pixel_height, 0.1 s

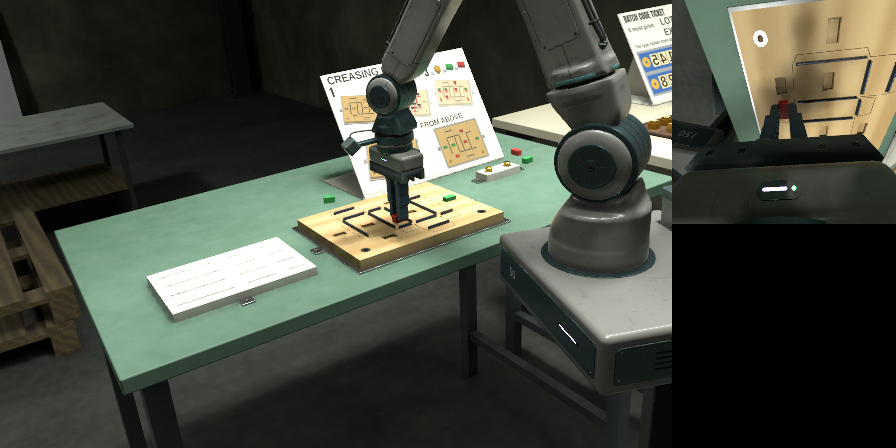R 74 452 1131, 0 100 0, -49 0 87, 13. Base. Camera 517, -4 38 92, 100 10 0

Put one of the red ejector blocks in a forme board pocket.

R388219055500500500495 B500500500
